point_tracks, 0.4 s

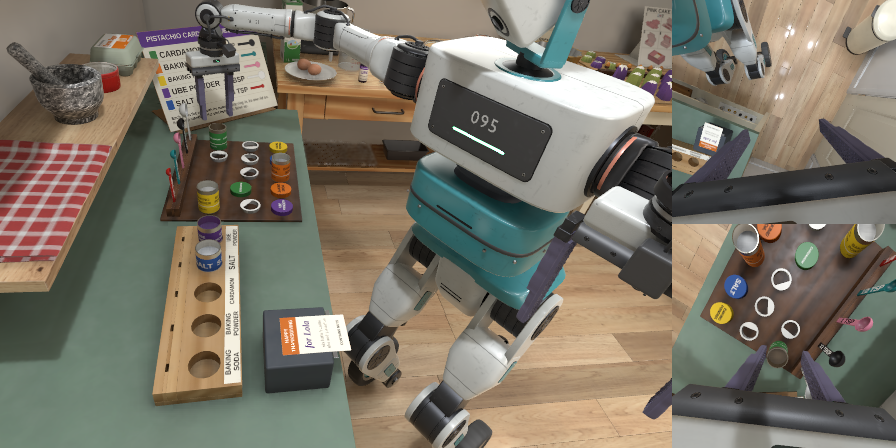R -336 -313 1226, -10 79 61, -83 27 -49, 64. L 262 133 453, -11 78 62, 64 53 -55, 128. Base. Camera 684, 11 -78 -62
0: (212.8, 69.1, 1.153)
1: (229.8, 109.7, 1.246)
2: (201.0, 114.0, 1.205)
10: (652.1, 268.8, 0.379)
11: (662.4, 405.5, 0.412)
12: (524.4, 305.9, 0.494)
base: (0.000, 0.000, 0.000)

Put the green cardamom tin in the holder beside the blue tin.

0: (213.5, 74.2, 1.190)
1: (229.8, 113.2, 1.284)
2: (201.9, 117.4, 1.243)
10: (651.9, 268.5, 0.379)
11: (662.4, 405.3, 0.412)
12: (524.4, 305.8, 0.494)
